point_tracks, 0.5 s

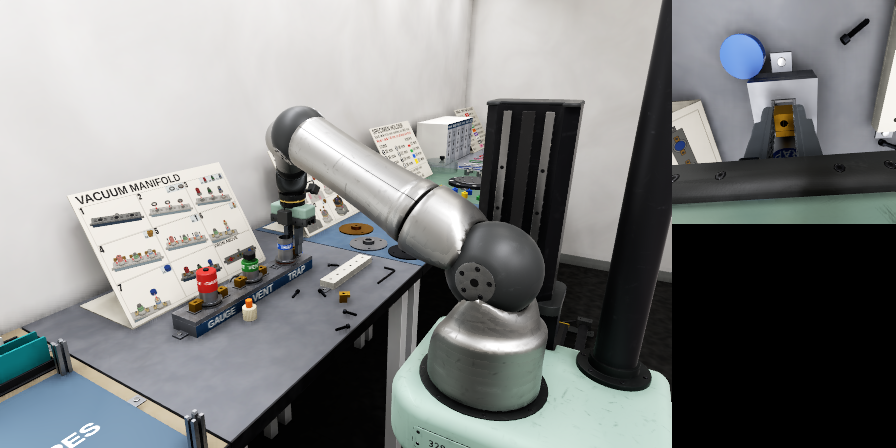R -110 64 1192, 0 95 31, 85 16 -50, 17. Base. Camera 494, -1 -95 -31
0: (291.6, 203.3, 1.154)
1: (287.4, 246.0, 1.201)
2: (298.9, 248.6, 1.183)
base: (0.000, 0.000, 0.000)

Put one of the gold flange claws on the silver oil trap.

0: (291.4, 205.8, 1.156)
1: (289.9, 248.9, 1.199)
2: (296.2, 250.3, 1.188)
